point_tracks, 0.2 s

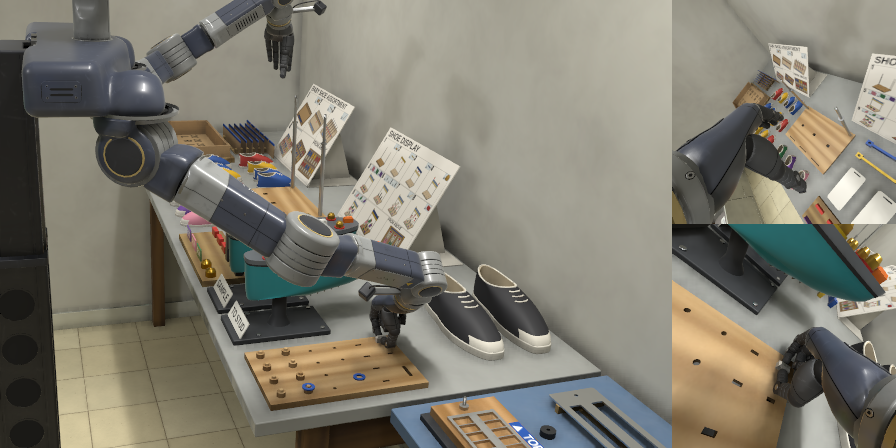R 93 238 1609, -8 92 39, -34 -39 86, 2, tips 18 34 107, 19 58 108, 7 44 74, -10 40 66, -21 39 60. L -133 -399 2075, -6 94 33, -1 33 -94, 96, tips 15 12 123, 21 -106 124, 4 -106 125, -13 -107 122, -28 -104 102. Base. Camera 753, 6 -94 -33
0: (387.4, 288.3, 1.562)
1: (383.5, 344.0, 1.600)
2: (379.3, 338.5, 1.618)
3: (0.018, 0.034, 0.107)
4: (0.019, 0.058, 0.108)
5: (0.007, 0.044, 0.074)
6: (-0.010, 0.040, 0.066)
7: (-0.021, 0.039, 0.060)
10: (285.5, 21.9, 2.036)
11: (281.9, 72.7, 2.021)
12: (285.3, 66.1, 2.130)
13: (0.015, 0.012, 0.123)
14: (0.021, -0.106, 0.124)
15: (0.004, -0.106, 0.125)
16: (-0.013, -0.107, 0.122)
17: (-0.028, -0.104, 0.102)
base: (0.000, 0.000, 0.000)

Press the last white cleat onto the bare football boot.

0: (387.1, 288.6, 1.562)
1: (383.0, 344.2, 1.600)
2: (379.0, 339.0, 1.618)
3: (0.018, 0.036, 0.105)
4: (0.019, 0.055, 0.106)
5: (0.006, 0.043, 0.073)
7: (-0.021, 0.039, 0.059)
10: (285.5, 22.0, 2.036)
11: (282.0, 72.7, 2.021)
12: (285.4, 66.2, 2.130)
